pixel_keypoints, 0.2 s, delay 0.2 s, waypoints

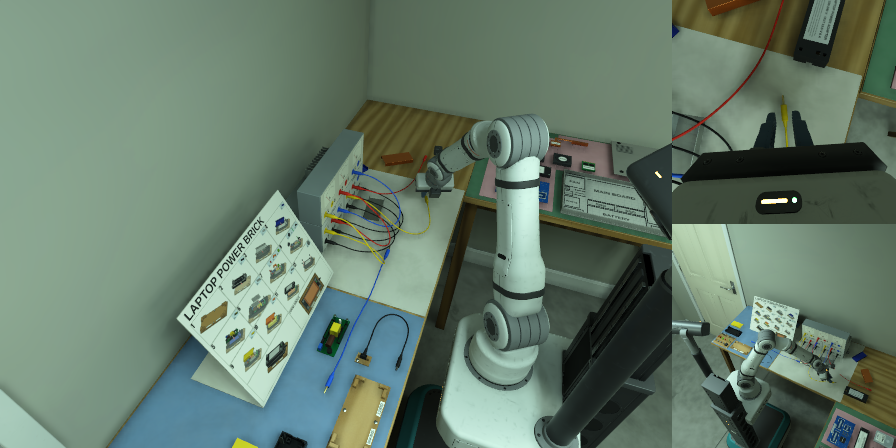R 306 -100 1455, 2 29 96, 100 0 -2, 23. Base. Camera 965, -1 -73 -68

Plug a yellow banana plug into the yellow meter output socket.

R597433505584454505597454505 B500500500
